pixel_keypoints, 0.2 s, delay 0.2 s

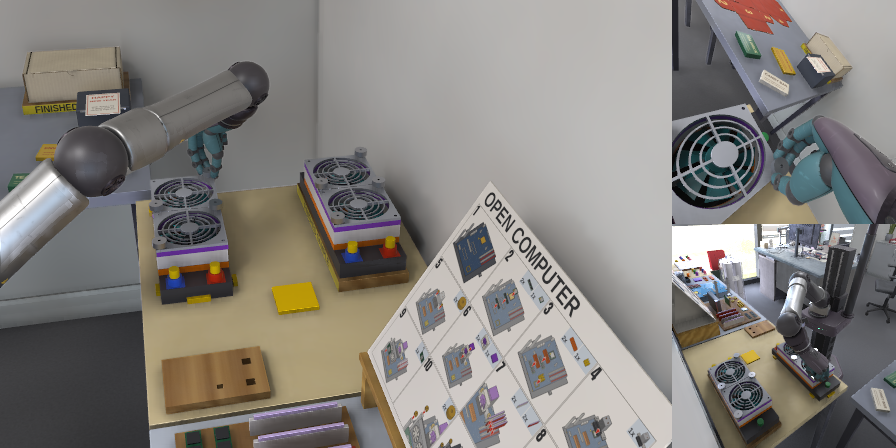R -247 -106 1538, -2 85 53, -69 -40 60, 15, tips 14 31 124, 24 60 125, 5 60 125, -10 40 61, -21 40 55. Base. Camera 848, 2 -84 -54

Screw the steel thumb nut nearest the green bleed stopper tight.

R368332500371421501374413499t504529488i498487495m500488494r500501497l500501498 B500500500
